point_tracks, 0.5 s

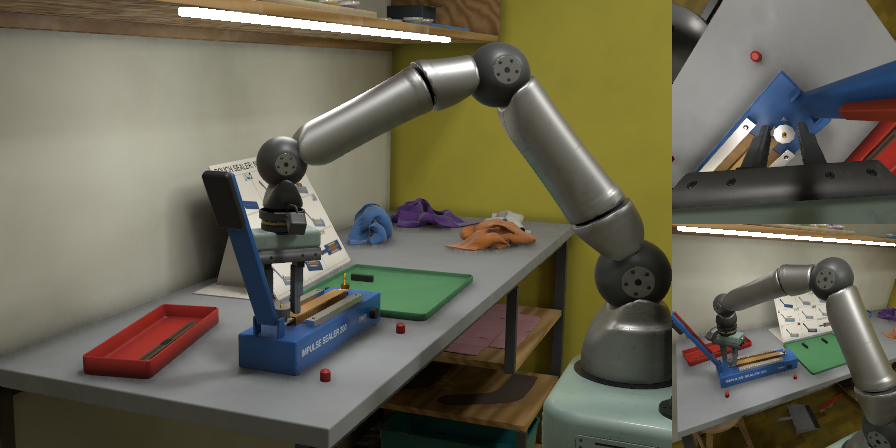R -83 127 1399, -1 99 17, -92 6 -38, 33. Camera 452, 1 -99 -17
0: (281.0, 228.7, 1.379)
1: (297.0, 303.7, 1.410)
2: (264.5, 306.8, 1.389)

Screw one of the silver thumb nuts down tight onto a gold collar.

0: (280.9, 228.9, 1.380)
1: (292.6, 302.3, 1.420)
2: (268.9, 308.8, 1.380)
